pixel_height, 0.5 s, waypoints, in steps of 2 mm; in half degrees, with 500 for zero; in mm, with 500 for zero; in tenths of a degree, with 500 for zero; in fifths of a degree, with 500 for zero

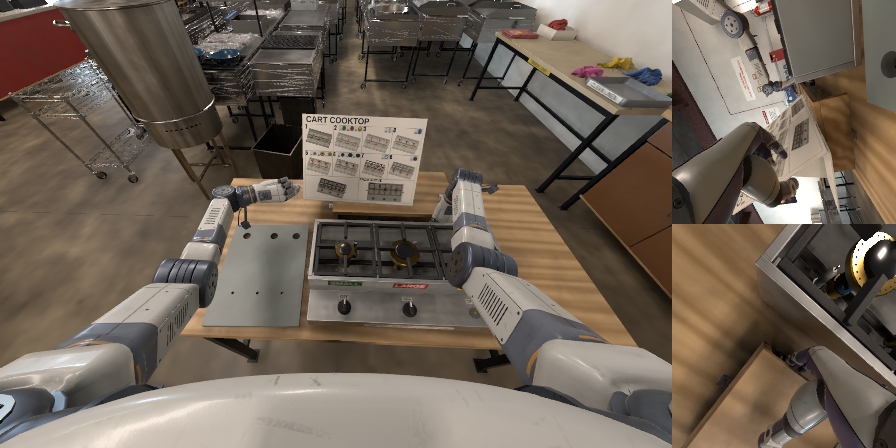R 402 657 579, 3 69 73, -2 73 -68, 96, tips 15 -12 123, 21 105 125, 4 106 126, -12 107 122, -28 104 102. L -158 558 605, 48 32 82, -88 25 41, 18, tips 15 -24 124, 15 -70 125, 7 -43 74, -10 -40 66, -22 -39 60. Base. Head 0 52. Camera 1524, 0 79 62, 100 0 0

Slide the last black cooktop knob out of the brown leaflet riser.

R438211433493500501500t500500500i500502499m500500500r500500500l500500500 L292187483500500500501t500501500i500500500m500500500r500500500l501500499 B500500500
